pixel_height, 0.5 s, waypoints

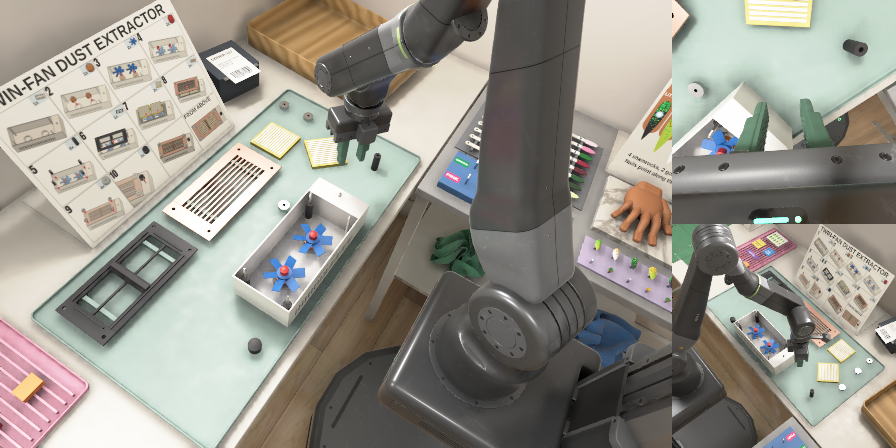R 114 672 639, 0 100 -1, 92 0 39, 32. Base. Camera 790, 10 82 57, 99 -12 0

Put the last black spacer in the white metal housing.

R380144082501500500500 B500500500
